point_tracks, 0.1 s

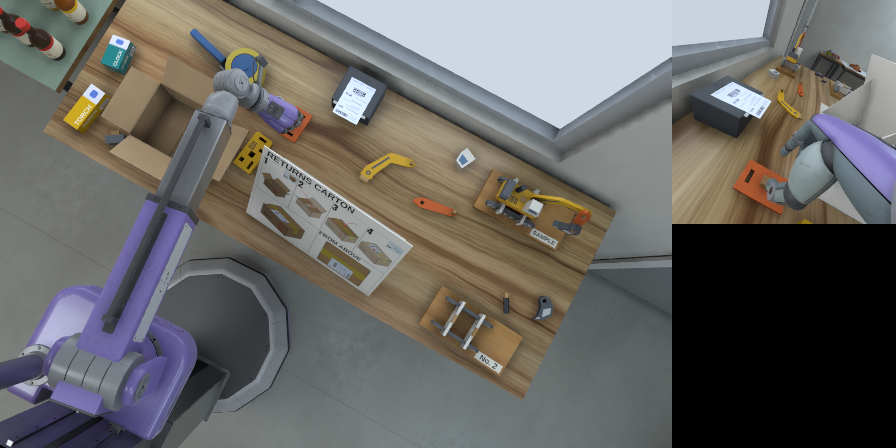R -117 -297 1352, 13 -11 99, 83 55 -5, 19, tips 15 20 122, 15 71 123, 7 36 87, -9 31 79, -18 32 70. Base. Camera 1416, 1 -10 -99
0: (281.4, 108.0, 1.233)
1: (285.8, 109.3, 1.353)
2: (297.8, 117.1, 1.351)
3: (0.015, 0.020, 0.122)
4: (0.015, 0.071, 0.123)
5: (0.007, 0.036, 0.087)
6: (-0.009, 0.031, 0.079)
7: (-0.018, 0.032, 0.070)
base: (0.000, 0.000, 0.000)

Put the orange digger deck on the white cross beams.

0: (286.3, 105.2, 1.259)
1: (287.7, 113.1, 1.380)
2: (297.9, 119.7, 1.378)
3: (0.015, 0.022, 0.122)
4: (0.015, 0.068, 0.123)
5: (0.006, 0.036, 0.087)
6: (-0.009, 0.031, 0.078)
7: (-0.018, 0.033, 0.070)
